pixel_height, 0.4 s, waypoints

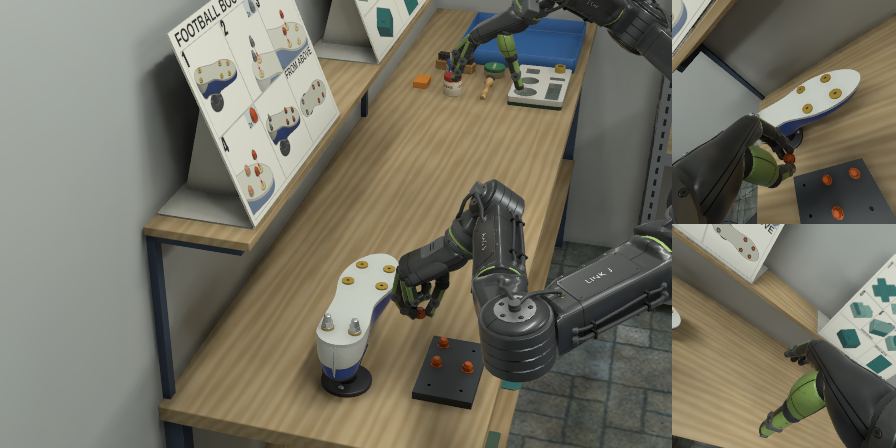R 273 713 1780, 0 100 0, -92 0 39, 96, tips 15 -12 123, 21 106 124, 4 106 125, -13 107 122, -28 104 102. L 133 938 1376, 0 100 0, 100 0 -8, 10, tips 15 -34 125, 24 -59 125, 7 -59 126, -10 -42 59, -21 -40 53. Base. Camera 1074, 0 49 87, 100 0 0

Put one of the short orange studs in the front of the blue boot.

R486078361500500500500 L404287161499465501490t501493499i499504499m500505498r499500501l500500501 B500500500
